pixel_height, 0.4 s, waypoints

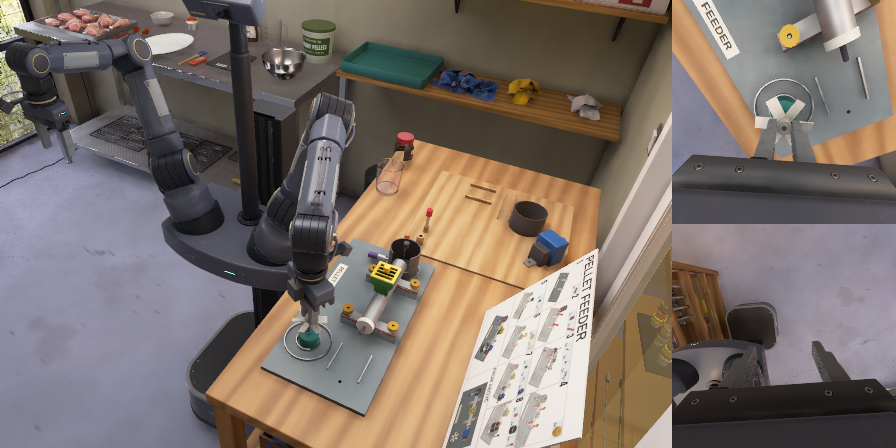R -670 660 1096, 0 100 0, -90 0 44, 70. L -15 809 702, 1 100 0, 56 0 -83, 18. Base. Camera 910, 3 62 78, 100 -5 0

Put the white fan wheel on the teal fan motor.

R057146250 L309315098500500500482 B500500500
